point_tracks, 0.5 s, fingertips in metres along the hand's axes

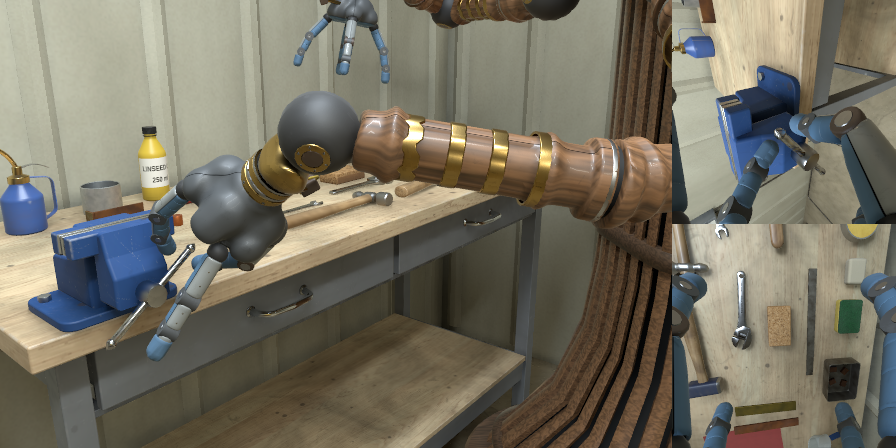R 15 -384 1507, -19 95 23, -4 -24 97, 195, tips 0 -110 179, 109 0 179, 0 109 179, -109 0 179. L -192 37 781, -62 45 64, 77 47 42, 24, tips 0 22 179, 143 0 160, 0 -22 179, -146 0 158. Camera 334, -3 -96 -28
0: (350.6, 17.2, 1.480)
1: (343.4, 67.0, 1.403)
2: (339.2, 67.6, 1.612)
3 thumb: (0.000, -0.110, 0.179)
4 index: (0.109, 0.000, 0.179)
5 middle: (0.000, 0.109, 0.179)
6 ring: (-0.109, 0.000, 0.179)
10: (233.5, 208.5, 0.704)
11: (200.3, 259.8, 0.791)
12: (169.9, 244.1, 0.772)
13 thumb: (0.000, 0.022, 0.179)
14 index: (0.143, 0.000, 0.160)
15 middle: (0.000, -0.022, 0.179)
16 ring: (-0.146, 0.000, 0.158)

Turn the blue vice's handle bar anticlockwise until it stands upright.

0: (350.7, 17.2, 1.480)
1: (343.4, 67.0, 1.403)
2: (339.2, 67.6, 1.612)
10: (231.6, 210.5, 0.708)
11: (192.1, 258.6, 0.790)
12: (173.5, 248.8, 0.779)
13 thumb: (0.000, 0.013, 0.179)
14 index: (0.145, 0.000, 0.158)
15 middle: (0.000, -0.013, 0.179)
